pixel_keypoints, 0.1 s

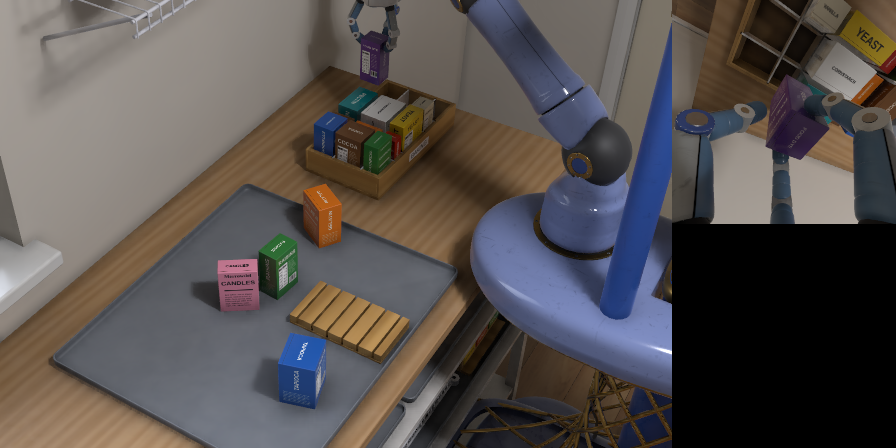R 88 -380 2074, -1 77 63, -54 53 -65, 44, tips 0 -27 144, 29 13 146, -29 13 145. Base. Camera 1273, 1 -76 -65

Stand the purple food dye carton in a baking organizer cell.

R544148502548219499536233504t500500500i490498497m511498497 B500500500
